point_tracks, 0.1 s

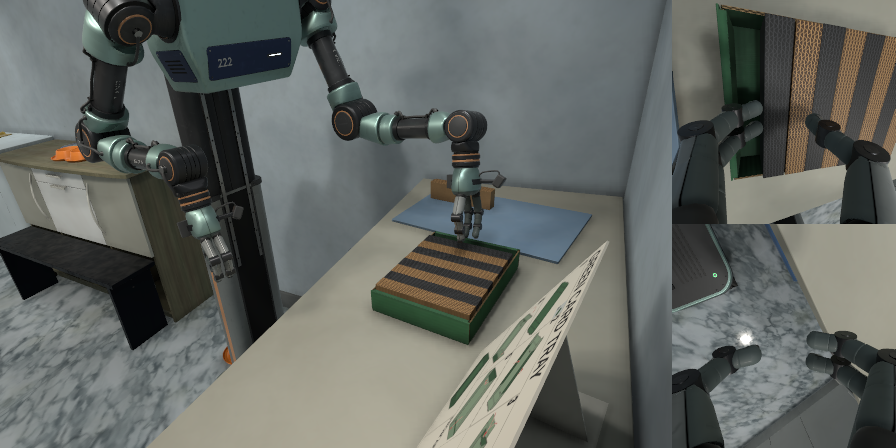R -231 108 853, 27 95 18, 46 4 -89, 40, tips 0 -29 130, 12 28 131, -12 28 131. L 292 21 949, 5 99 15, -60 15 -79, 43, tips 0 30 145, 12 -29 147, -12 -29 147. Base. Camera 547, -9 -90 -43
0: (201.5, 220.2, 0.831)
1: (217.8, 274.3, 0.879)
2: (224.1, 278.8, 0.826)
3: (0.000, -0.029, 0.130)
4: (0.012, 0.028, 0.131)
5: (-0.012, 0.028, 0.131)
10: (464.9, 178.7, 0.931)
11: (459.9, 234.6, 0.925)
12: (469.9, 229.9, 0.974)
13: (0.000, 0.030, 0.145)
14: (0.012, -0.029, 0.147)
15: (-0.012, -0.029, 0.147)
base: (0.000, 0.000, 0.000)

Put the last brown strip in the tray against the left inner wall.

0: (201.4, 220.4, 0.831)
1: (217.7, 274.5, 0.879)
2: (224.0, 279.0, 0.826)
5: (-0.012, 0.027, 0.130)
10: (465.2, 168.9, 0.939)
11: (460.0, 224.4, 0.935)
12: (470.2, 219.9, 0.984)
15: (-0.012, -0.030, 0.147)
